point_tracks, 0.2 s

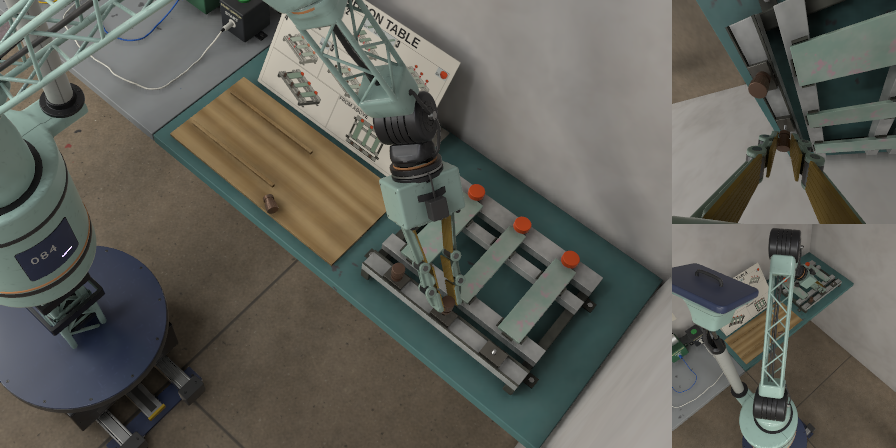R 197 131 1373, 24 90 37, 91 -34 24, 24. Base. Camera 1349, 5 -51 -86
0: (429.9, 235.8, 1.329)
1: (432.2, 298.7, 1.368)
2: (453.0, 290.0, 1.378)
base: (0.000, 0.000, 0.000)

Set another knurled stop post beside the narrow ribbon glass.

0: (430.5, 236.0, 1.332)
1: (435.4, 297.5, 1.372)
2: (450.1, 291.4, 1.380)
